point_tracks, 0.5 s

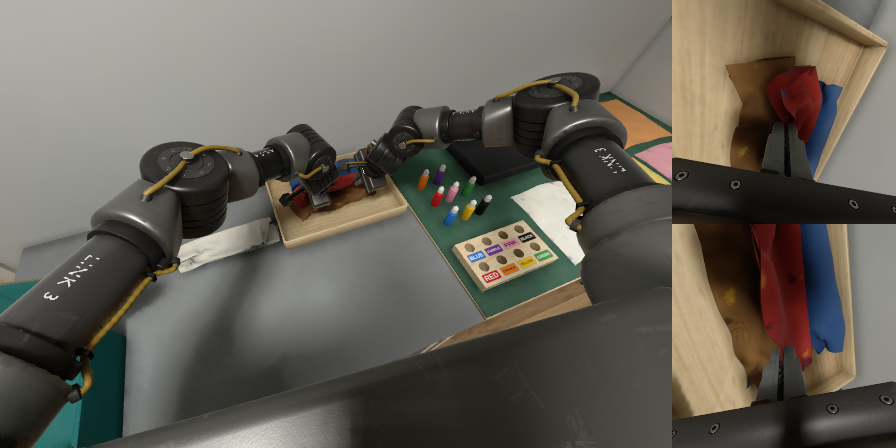R 67 -131 839, -25 13 96, -32 -94 5, 3. L -63 -89 810, -11 9 99, -33 -94 5, 3. Base. Head -14 55. Camera 673, 0 -57 -82
0: (372.6, 166.1, 0.724)
1: (358.7, 182.8, 0.839)
2: (356.2, 175.7, 0.840)
10: (314.7, 182.5, 0.691)
11: (312.0, 188.5, 0.810)
12: (314.6, 195.9, 0.809)
base: (0.000, 0.000, 0.000)
head: (-0.243, 0.961)

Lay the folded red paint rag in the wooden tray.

0: (373.2, 166.0, 0.720)
1: (359.2, 183.0, 0.834)
2: (356.6, 175.5, 0.836)
10: (314.6, 179.9, 0.682)
11: (311.8, 186.1, 0.802)
12: (314.5, 193.9, 0.801)
